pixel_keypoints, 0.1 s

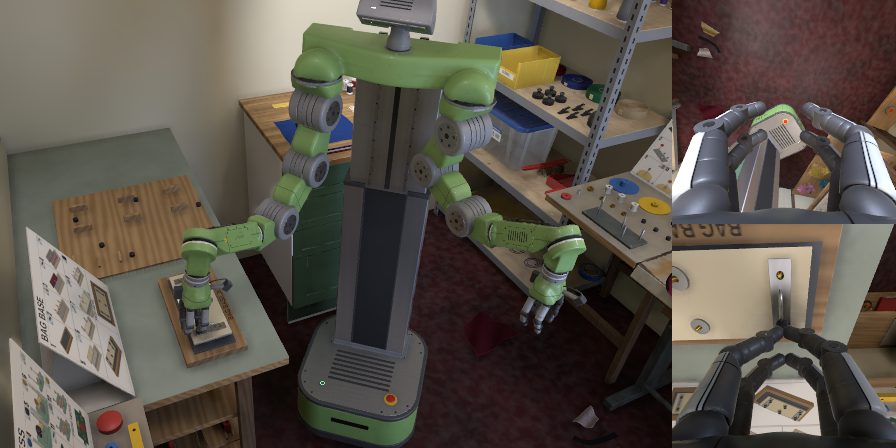R -366 260 1514, -20 83 52, 43 55 -71, 0, tips 18 -7 147, 18 6 147, -18 7 147, -18 -6 147. L 515 244 1521, -5 80 60, -72 39 -58, 40, tips 18 28 147, 18 -28 146, -18 -28 146, -18 28 146. Base. Camera 2031, 4 -80 -60

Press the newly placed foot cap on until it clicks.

R360597502355648502357656502t500503499i500495499m500497499r500504498 L710590499692651498705632501i500500500m500500500r500500500 B500500500
